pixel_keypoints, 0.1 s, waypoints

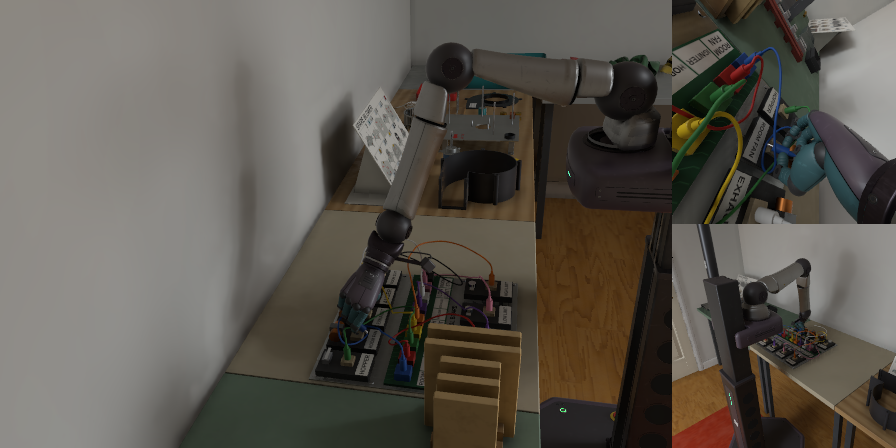R 43 225 1401, -27 82 51, -36 41 -84, 1, tips 18 34 106, 18 57 108, 6 44 65, -10 40 58, -21 40 53. Base. Camera 885, -6 -89 -46

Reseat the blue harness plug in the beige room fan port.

R544595494522647498519652502t501508495i502490495m500500498r500501499l501500501 B500500500
